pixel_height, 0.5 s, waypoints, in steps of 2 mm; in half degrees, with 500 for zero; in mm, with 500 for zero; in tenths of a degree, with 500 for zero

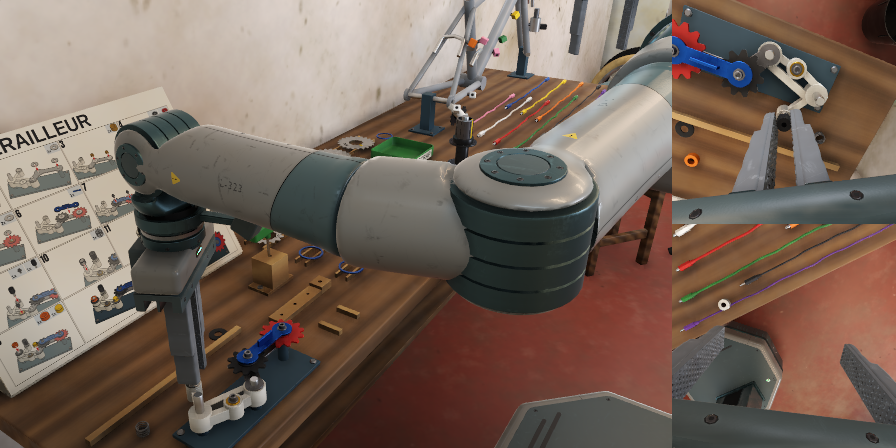R 605 314 1489, 0 100 0, 93 0 37, 128. L -165 478 568, 0 100 -1, -9 -1 -100, 15. Base. Camera 1323, 0 46 89, 100 0 0

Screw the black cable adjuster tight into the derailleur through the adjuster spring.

R597045505 L190365422501537500485 B500500500
